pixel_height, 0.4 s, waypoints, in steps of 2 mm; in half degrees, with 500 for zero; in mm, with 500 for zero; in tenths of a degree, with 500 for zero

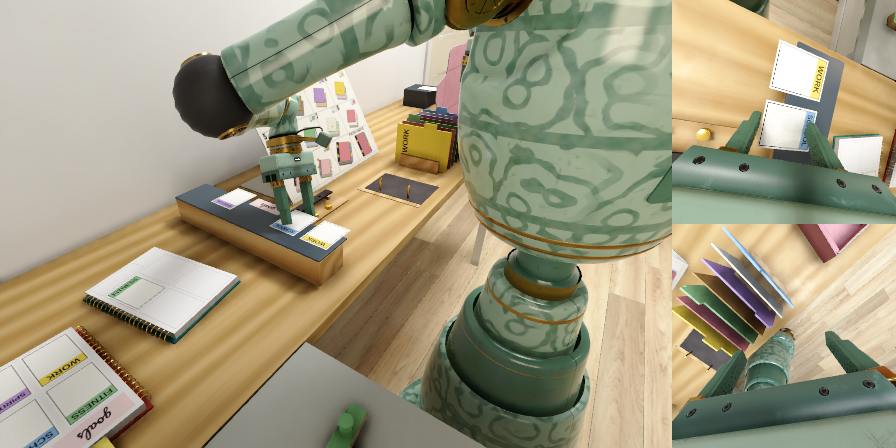R 396 234 1070, 0 100 0, 91 0 42, 110. L -79 380 639, 16 90 -41, -56 -26 -79, 62. Base. Camera 1232, -1 53 85, 100 1 0

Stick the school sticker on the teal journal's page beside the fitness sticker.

R480086499 L295209433500499499500 B500500499
